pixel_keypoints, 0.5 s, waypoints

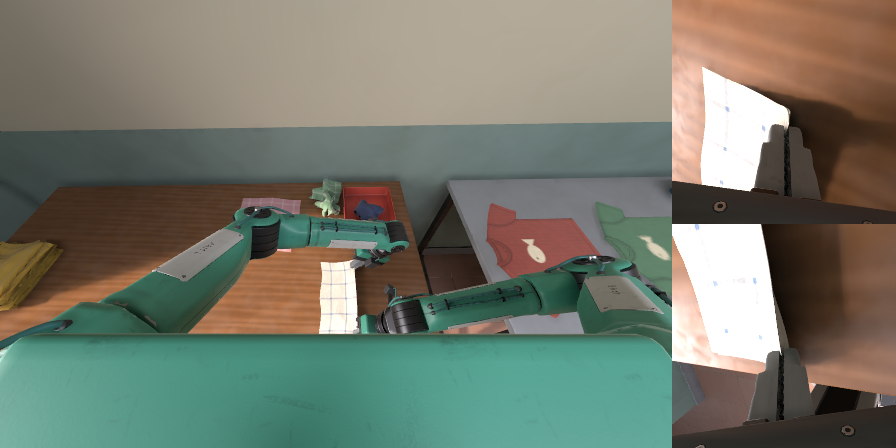R 65 321 662, -49 51 71, 87 28 40, 2. L 65 143 792, -49 51 71, 87 27 40, 2. Base. Head 0 54. Camera 1538, 0 -58 -81

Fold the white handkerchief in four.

R553652517524662515527663510 L543540513522561508520560513 B500499500
